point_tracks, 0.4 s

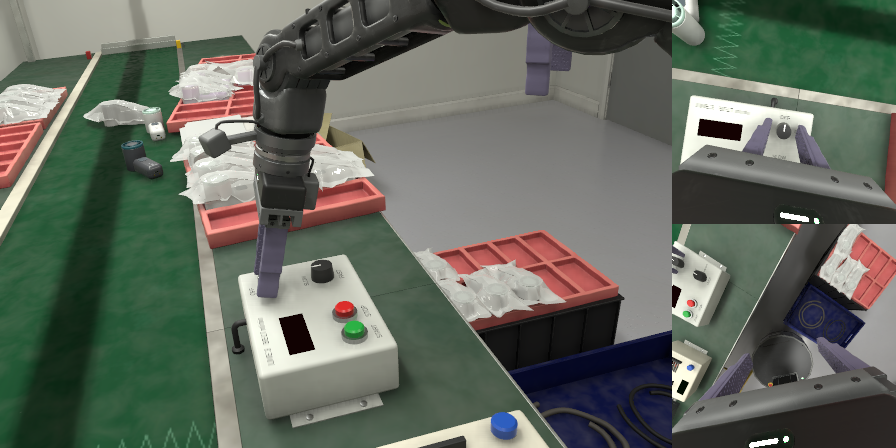R 257 -183 711, 8 89 45, 50 -43 75, 110. L -87 65 736, -16 90 41, -18 -43 88, 42. Camera 1227, -8 -89 -45
0: (557.9, -37.9, 0.657)
1: (535.4, 84.2, 0.662)
2: (560.7, 58.9, 0.760)
10: (277.1, 185.9, 0.686)
11: (263.3, 262.7, 0.763)
12: (267.3, 288.3, 0.708)

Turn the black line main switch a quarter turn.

0: (557.8, -37.9, 0.657)
1: (535.2, 84.3, 0.662)
2: (560.5, 58.9, 0.760)
10: (277.5, 185.9, 0.687)
11: (264.5, 268.3, 0.750)
12: (266.7, 281.9, 0.721)
